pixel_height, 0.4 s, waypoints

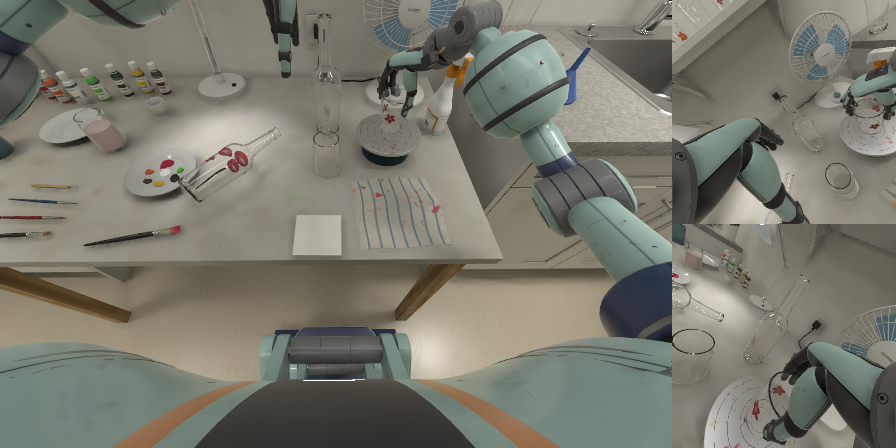R 140 335 580, -6 99 8, -57 -10 82, 63, tips 16 5 125, 21 82 125, 4 84 125, -13 79 121. L -80 190 477, 0 100 0, 1 0 -100, 96, tips 15 12 123, 21 -106 124, 4 -106 125, -13 -107 122. Camera 491, 0 83 55, 100 0 0

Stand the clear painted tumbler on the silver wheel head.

R390102147501500500485t500518499i500490499m500494499r500498500 L288052301500500500500
